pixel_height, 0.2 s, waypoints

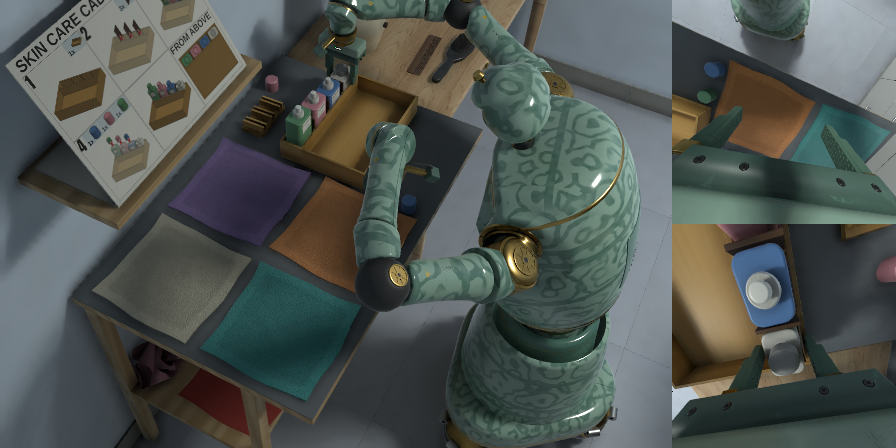R 26 1406 1559, -1 100 0, -88 0 47, 56. L 110 1294 1018, 0 100 0, -31 0 -95, 110. Base. Camera 1481, 1 79 61, 100 -1 0

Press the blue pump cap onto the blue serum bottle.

R341070090 L384213187 B500500500
